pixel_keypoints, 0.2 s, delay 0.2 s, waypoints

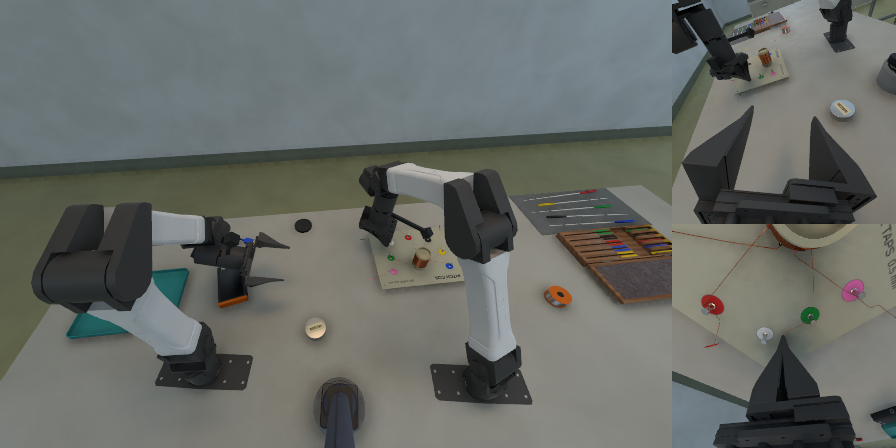R 155 61 788, -9 67 73, -35 67 -66, 0. L -128 93 617, 94 21 26, -12 95 -30, 75. Camera 645, 0 -68 -73

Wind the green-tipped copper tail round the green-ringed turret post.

R575492487560528489560535489 L393543500442587500449528500
